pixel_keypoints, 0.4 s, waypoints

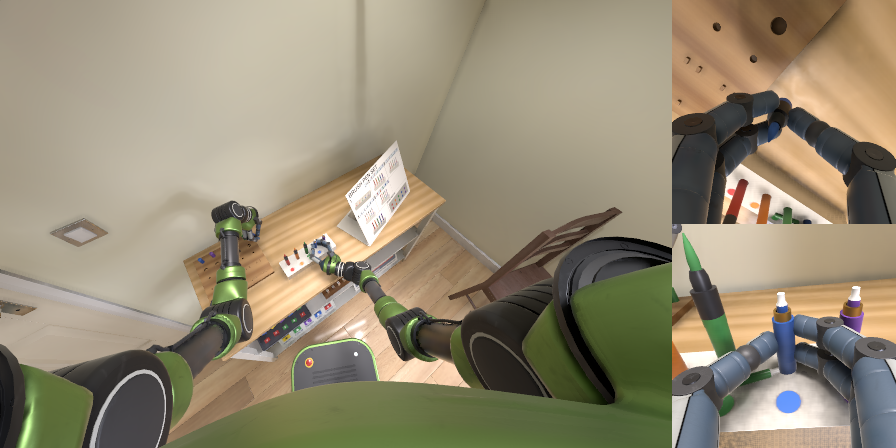R -88 93 980, -59 -62 52, 81 -50 31, 8, tips 0 -12 144, 12 13 146, -12 13 146. L -341 48 956, -4 60 80, 30 -76 58, 3, tips 0 10 144, 12 -12 147, -12 -8 146. Base. Camera 939, 0 -54 -84

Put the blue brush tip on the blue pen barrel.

R495559500477532502481528498t500524487i500480491m500481491 L454482454457510453455512461t500490496i500510496m500507497 B500500500
